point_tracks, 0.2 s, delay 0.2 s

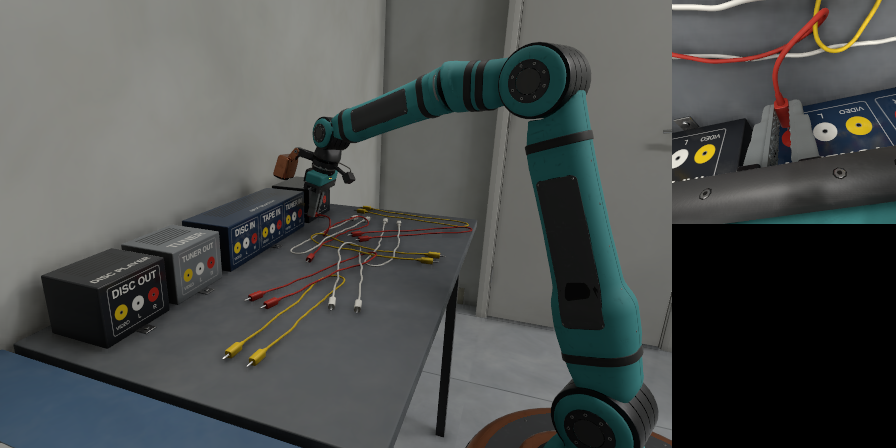R -63 -36 1267, -24 89 38, -38 27 -88, 12. Camera 1198, 1 -96 -29
0: (322.3, 170.0, 1.221)
1: (315.0, 208.7, 1.281)
2: (310.2, 211.6, 1.253)

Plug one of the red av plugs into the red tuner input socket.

0: (318.4, 169.8, 1.224)
1: (310.3, 209.0, 1.279)
2: (307.2, 210.8, 1.261)
